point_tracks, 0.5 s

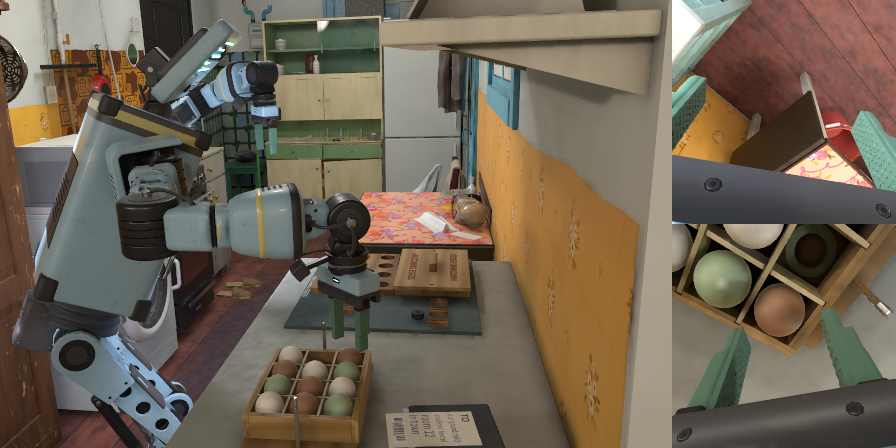R 23 190 1067, 3 97 25, -60 -18 78, 54. L -200 -221 1833, 3 97 25, -42 -22 88, 110. Base. Camera 540, -3 -97 -25
0: (346.5, 268.2, 1.037)
1: (362.5, 343.3, 1.038)
2: (335.3, 329.3, 1.096)
10: (263.1, 104.5, 1.803)
11: (258.7, 144.2, 1.891)
12: (273.2, 149.2, 1.776)
base: (0.000, 0.000, 0.000)

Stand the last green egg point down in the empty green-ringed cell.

0: (342.3, 233.9, 1.127)
1: (357.0, 303.0, 1.127)
2: (332.1, 292.1, 1.185)
10: (263.0, 104.4, 1.803)
11: (258.6, 144.1, 1.891)
12: (273.1, 149.1, 1.776)
